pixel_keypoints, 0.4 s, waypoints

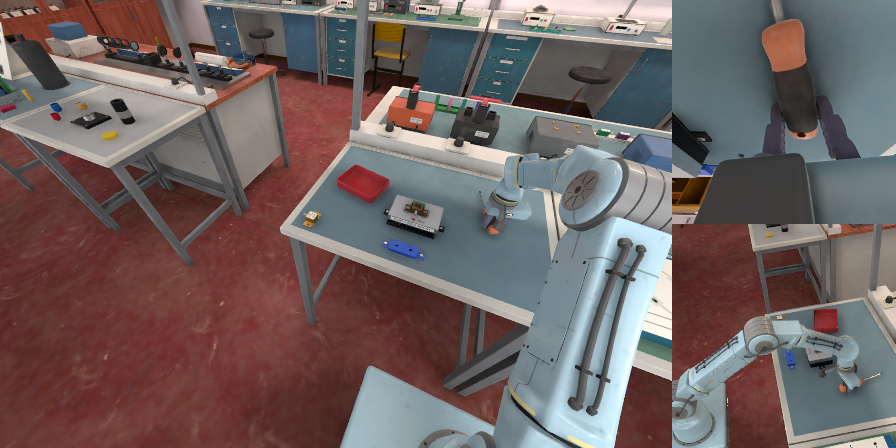R 457 0 779, -1 66 75, 98 16 -13, 32. Camera 599, 0 -67 -75

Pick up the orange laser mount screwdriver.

R675450463648499455662498468
